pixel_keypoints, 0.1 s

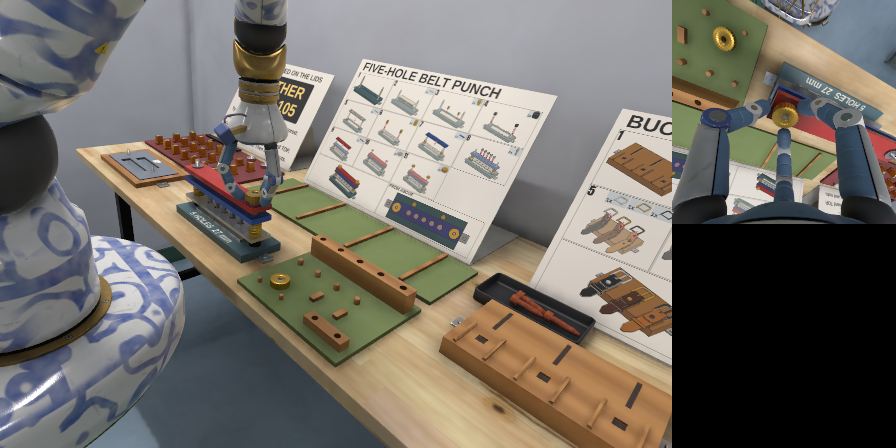R -131 -52 692, -10 89 44, -63 -40 67, 37, tips 0 -26 147, 23 13 147, -23 14 147. Base. Camera 386, 10 -89 -44

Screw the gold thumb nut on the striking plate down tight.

R421343500433457517406447484t500501500i500501500m500500500 B500500500
